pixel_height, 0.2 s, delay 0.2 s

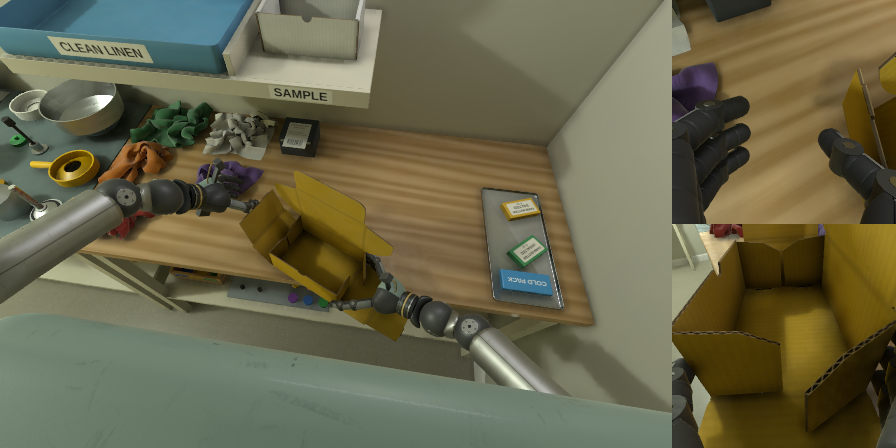R 40 769 294, -80 31 52, 54 -1 84, 126, tips 0 -80 142, 23 81 142, 0 80 143, -23 79 144. L -250 685 501, 47 70 53, 76 -1 -65, 54, tips 0 37 145, 23 -35 147, 0 -34 147, -23 -36 147. Base. Head 8 59. Camera 813, 0 86 51, 100 0 0

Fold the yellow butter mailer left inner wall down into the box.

R350278043500500500500t500499499i500499501m500499500r500497501 L246198113500499500501t500500500i500500500m500500500r500500500 B500500500
